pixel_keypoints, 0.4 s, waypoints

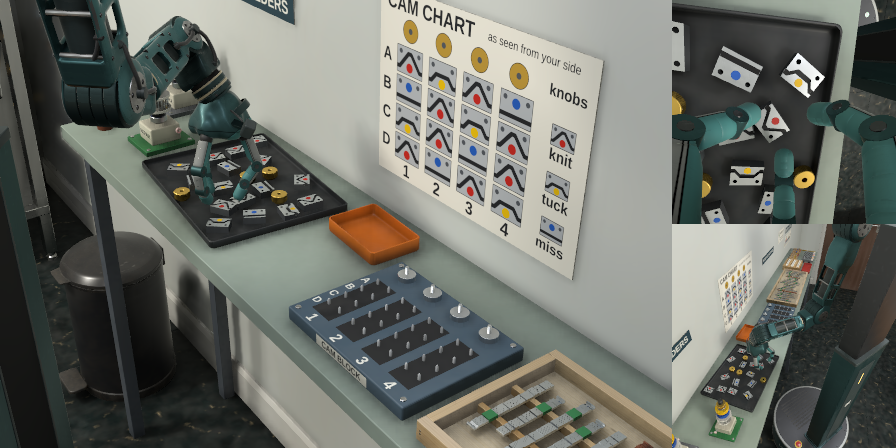R -189 -54 1459, -6 95 30, -100 -4 -9, 47, tips 0 -31 153, 27 16 153, -28 16 152. Base. Camera 729, -1 -87 -50

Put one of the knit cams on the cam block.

R388360508406470507362466506t500500500i500500500m500500500 B500500500
